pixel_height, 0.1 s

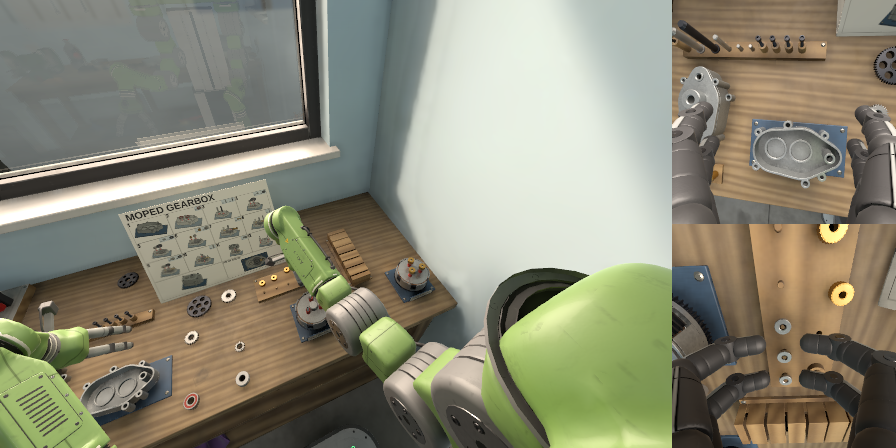R -103 725 475, 13 99 5, -37 0 93, 27, tips 18 -22 130, 18 21 131, -18 21 130, -18 -21 131. L -553 606 196, -29 91 30, 89 15 43, 126, tips 18 74 147, 18 -74 147, -18 -74 147, -18 74 147. Base. Camera 772, 0 72 70, 100 0 0

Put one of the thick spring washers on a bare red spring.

R304273043500500500501t500500500i500500500m500500500r500500500 L085349165 B500500500
